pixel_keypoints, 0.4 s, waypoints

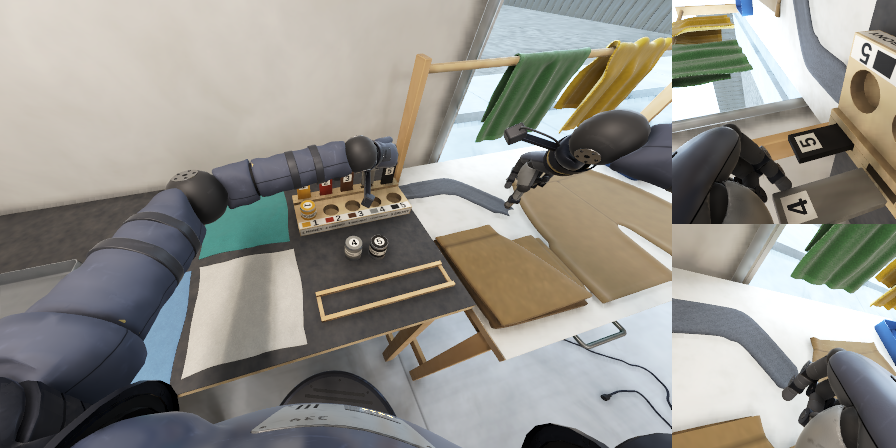R 412 -74 532, -1 64 77, 43 -69 58, 38, tips 15 10 124, 15 83 126, 6 44 74, -10 40 66, -22 39 60. L 112 -185 665, -20 -21 96, -97 16 -17, 25, tips 15 -15 125, 15 -66 126, 7 -44 68, -10 -41 60, -22 -40 55. Base. Head 5 50. Camera 1392, 0 -64 -77

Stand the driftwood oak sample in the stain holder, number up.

R708384500672463504671442496t500500500m500500500r500500500l500500500 L553404507531409508540407504t500494500i501507498m500500500r501500500l501500500 E501500
